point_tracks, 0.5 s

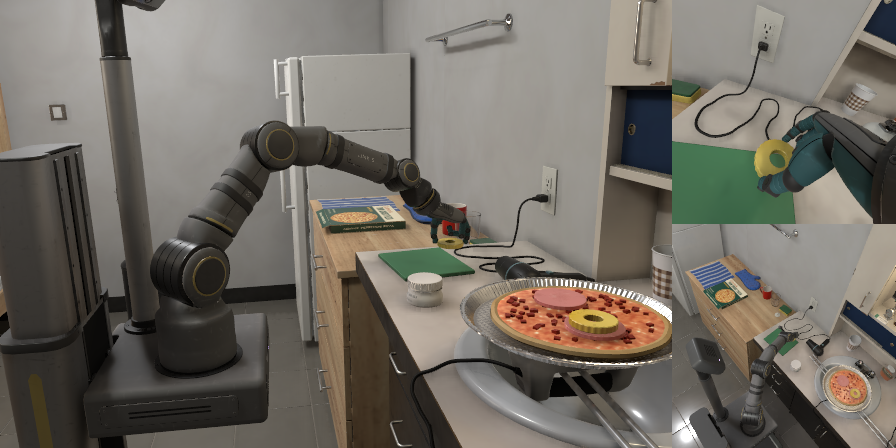R 265 36 1306, 11 78 62, 98 1 -20, 37, tips 12 5 105, 13 73 105, 5 37 58. Base. Camera 493, -3 -97 -24
0: (450.4, 196.7, 1.232)
1: (437.2, 238.2, 1.312)
2: (462.2, 238.7, 1.301)
3: (0.012, 0.005, 0.105)
4: (0.013, 0.073, 0.105)
5: (0.005, 0.037, 0.058)
base: (0.000, 0.000, 0.000)

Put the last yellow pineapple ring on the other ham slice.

0: (469.0, 171.0, 1.092)
1: (461.9, 219.0, 1.172)
2: (482.5, 220.1, 1.156)
3: (0.013, 0.008, 0.105)
4: (0.013, 0.069, 0.105)
5: (0.005, 0.037, 0.059)
